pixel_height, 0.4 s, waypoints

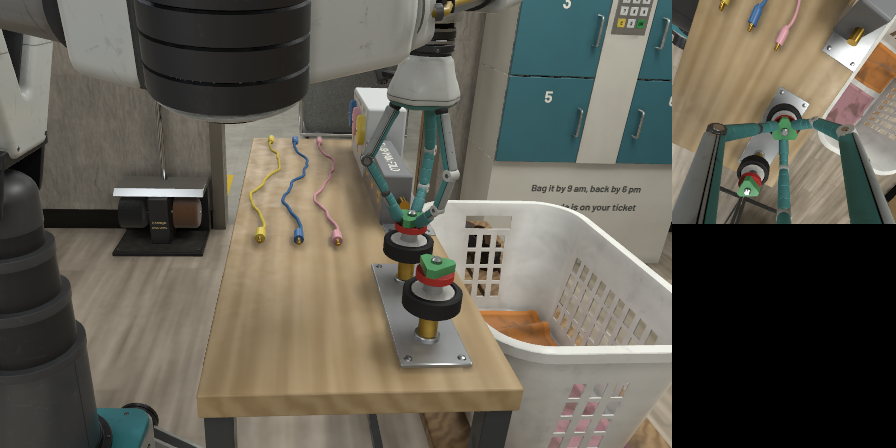R 110 275 658, 1 100 0, 100 -1 8, 21, tips 0 -15 196, 15 9 197, -15 8 197. Camera 379, 2 41 91, 100 -4 0

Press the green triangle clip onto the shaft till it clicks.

R411212106499500501548t500546477i446468464m555469464
